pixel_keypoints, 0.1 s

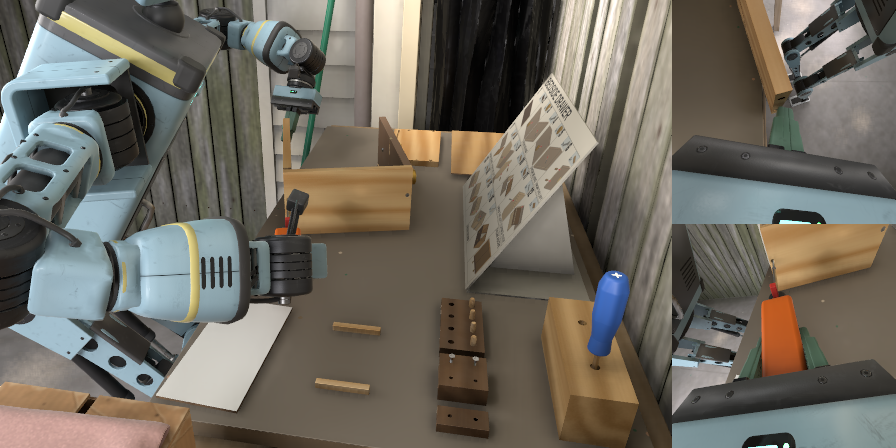R -75 55 894, -6 3 100, 100 -3 6, 42. L -119 -208 1373, -24 96 -12, -91 -18 36, 0. Base. Camera 551, 0 -89 -46

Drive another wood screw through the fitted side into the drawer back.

R449553503435550503468548502 L462300500 B500500500
